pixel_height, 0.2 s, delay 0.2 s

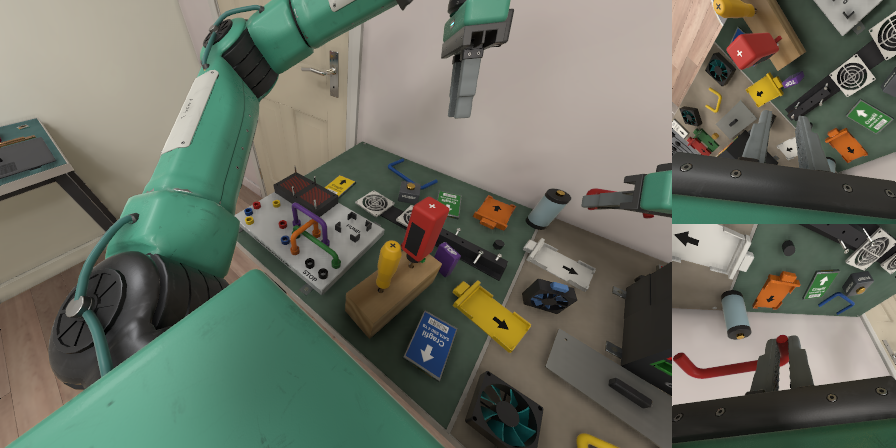R 442 274 320, -8 69 71, -99 -16 4, 11. L 189 148 392, 6 94 -33, 14 32 94, 26. Base. Camera 475, 0 71 70, 100 0 0

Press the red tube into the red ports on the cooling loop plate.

R593182260531485495489 L539089360485478506500 B500500500
